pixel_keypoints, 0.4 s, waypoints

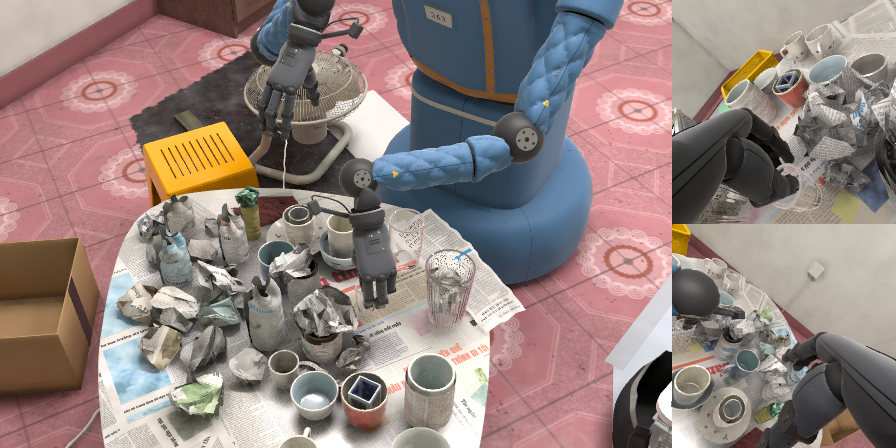R -74 -206 1493, 3 73 68, -55 58 -60, 96, tips 17 -13 122, 29 106 123, 6 107 125, -18 107 121. L 61 132 1449, 3 73 68, -29 -65 71, 13, tips 17 -32 124, 25 -62 124, 6 -61 124, -13 -40 67. Camera 1160, -3 -73 -68

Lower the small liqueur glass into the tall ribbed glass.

R456256500 L532536500530598498533611503t500494500i500504500m500505500r500500500
